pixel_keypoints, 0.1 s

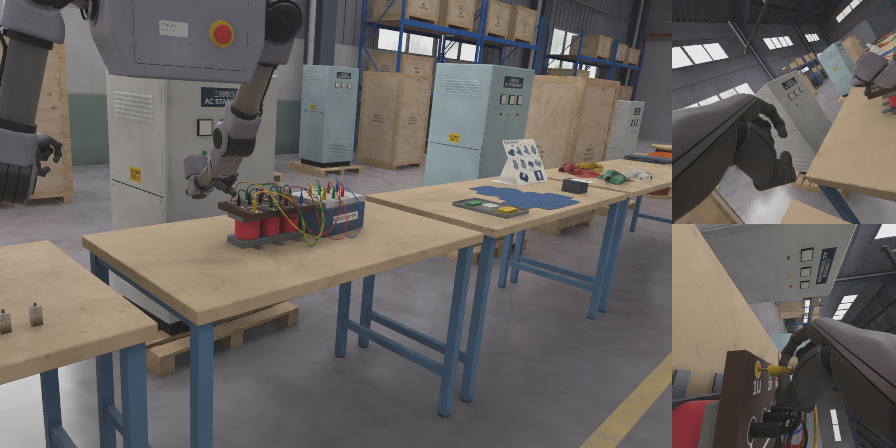R -342 -106 1834, 62 57 54, -24 -51 82, 1, tips 14 34 109, 22 55 110, 5 45 62, -12 44 55, -28 40 51. L -751 -151 1417, 6 62 78, -12 78 -61, 10, tips 15 -29 108, 22 -64 109, 5 -44 74, -11 -40 66, -27 -37 60. Base. Camera 552, 7 -96 -26

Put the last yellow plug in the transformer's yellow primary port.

R373420499399454501398451496t502506498i499494497m500500500r500500500l500500500 L194362500216418502219410498t500500500i500501500m500500500r500500500l499500500 B500500500
